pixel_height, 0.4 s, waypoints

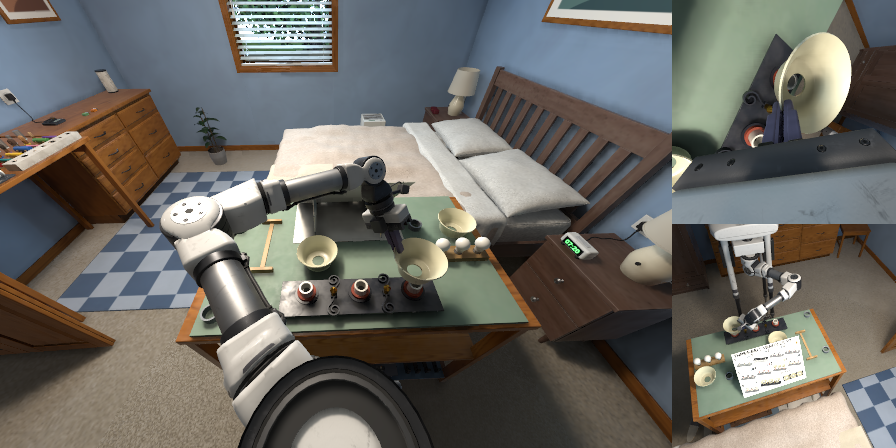R 166 471 382, 41 85 -34, 65 -53 -54, 3. Base. Head 0 45. Camera 658, 0 71 71, 100 0 0

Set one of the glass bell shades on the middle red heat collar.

R349255170499500500497 B500500500
